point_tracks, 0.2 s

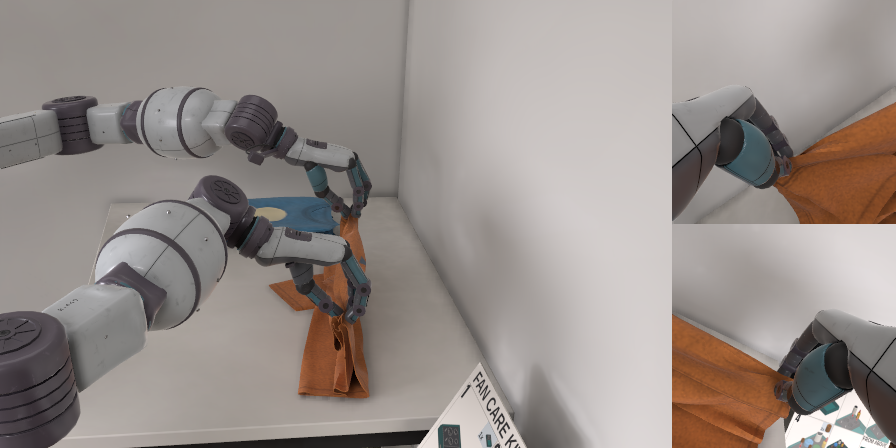R 8 132 1333, 35 87 35, 94 -31 -17, 1, tips 22 51 151, 27 72 155, 6 71 154. L 26 -28 1686, 35 86 37, -94 32 13, 0, tips 19 -52 151, 28 -69 154, 6 -68 153. Base. Camera 775, 3 -92 -39
0: (312.3, 241.6, 1.291)
1: (334.0, 311.0, 1.335)
2: (346.8, 307.0, 1.331)
3: (0.022, 0.051, 0.151)
4: (0.027, 0.072, 0.155)
5: (0.006, 0.071, 0.154)
10: (326.6, 153.6, 1.642)
11: (343.5, 210.3, 1.688)
12: (353.2, 207.0, 1.685)
13: (0.019, -0.052, 0.151)
14: (0.028, -0.069, 0.154)
15: (0.006, -0.068, 0.153)
base: (0.000, 0.000, 0.000)

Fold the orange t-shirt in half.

0: (302.8, 246.2, 1.295)
1: (327.3, 314.8, 1.338)
2: (339.4, 310.6, 1.334)
3: (0.025, 0.074, 0.141)
4: (0.029, 0.051, 0.146)
5: (0.007, 0.063, 0.151)
10: (317.9, 157.5, 1.645)
11: (336.9, 213.5, 1.690)
12: (346.4, 209.9, 1.688)
13: (0.025, -0.077, 0.140)
14: (0.029, -0.048, 0.145)
15: (0.007, -0.059, 0.149)
